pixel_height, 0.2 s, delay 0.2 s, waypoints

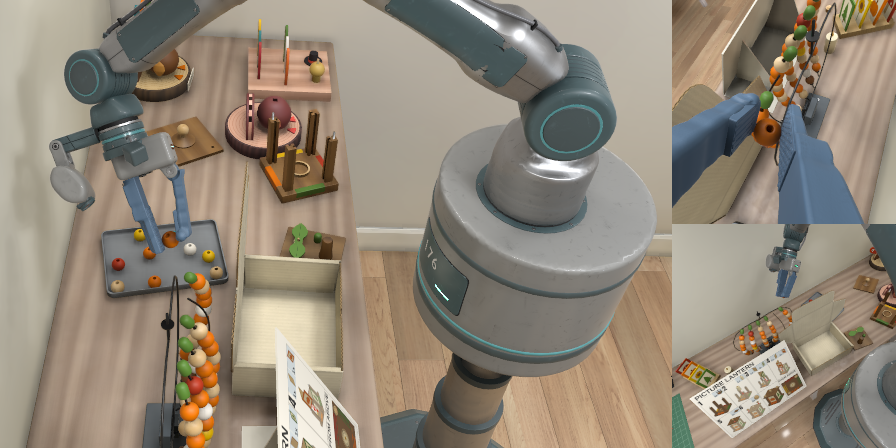R -158 881 833, 39 72 -57, -92 31 -23, 23. Base. Camera 1218, 7 70 71, 99 -10 0

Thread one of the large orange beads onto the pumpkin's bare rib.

R168287334505483484477 B500501500
